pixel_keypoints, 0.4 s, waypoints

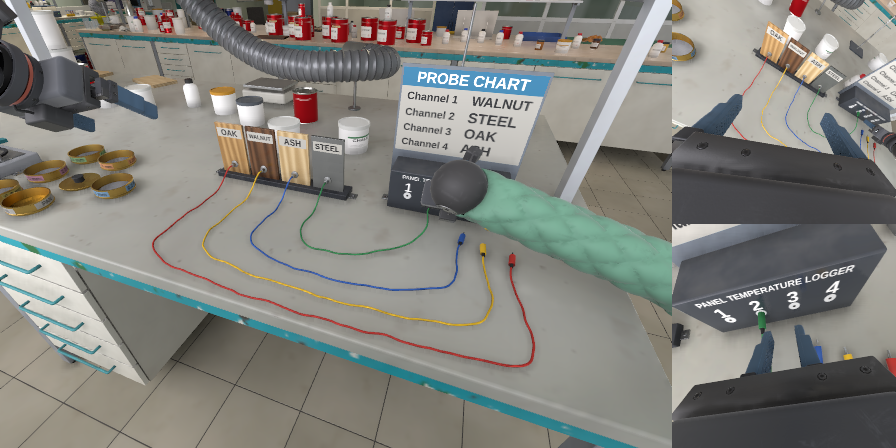R 252 -41 728, 25 9 96, 94 20 -26, 30. L -338 -165 497, 24 1 97, 97 -10 -23, 110. Camera 1376, 0 -80 -59

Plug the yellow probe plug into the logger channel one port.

R670505386639509407668516404 L191289501316328501248350501
